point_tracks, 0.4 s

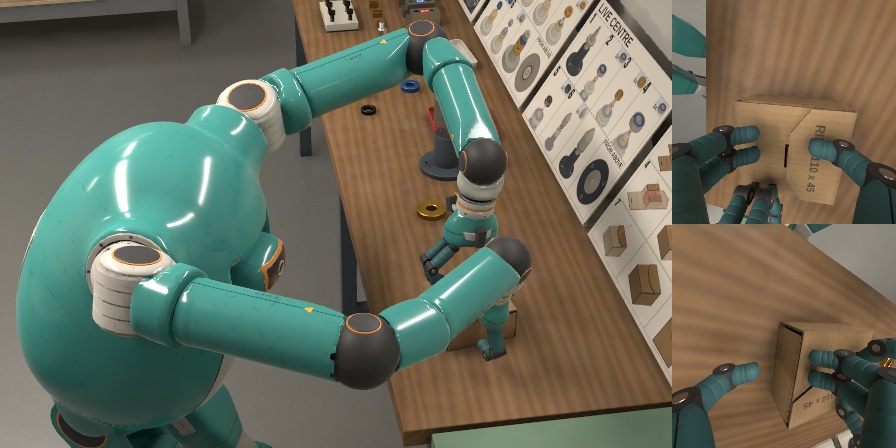R 216 168 1777, -10 49 86, -43 -81 41, 46, tips 0 -32 130, 12 31 130, -12 31 131. L 205 101 1844, -9 84 53, 95 -8 30, 46, tips 0 32 129, 12 -31 130, -12 -31 130. Base. Camera 1206, -2 -82 -57
0: (487.2, 296.0, 1.674)
1: (480.9, 346.8, 1.764)
2: (461.0, 311.6, 1.791)
3: (0.000, -0.032, 0.130)
4: (0.012, 0.031, 0.130)
5: (-0.012, 0.031, 0.131)
10: (470.8, 223.2, 1.780)
11: (477.6, 282.6, 1.854)
12: (440.8, 286.5, 1.834)
13: (0.000, 0.032, 0.129)
14: (0.012, -0.031, 0.130)
15: (-0.012, -0.031, 0.130)
base: (0.000, 0.000, 0.000)

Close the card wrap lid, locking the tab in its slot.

0: (485.9, 297.8, 1.679)
1: (480.2, 349.2, 1.768)
2: (460.2, 314.3, 1.796)
4: (0.012, 0.031, 0.133)
10: (472.5, 217.8, 1.775)
11: (478.4, 277.7, 1.849)
12: (441.4, 281.1, 1.829)
13: (0.000, 0.033, 0.131)
15: (-0.012, -0.031, 0.131)
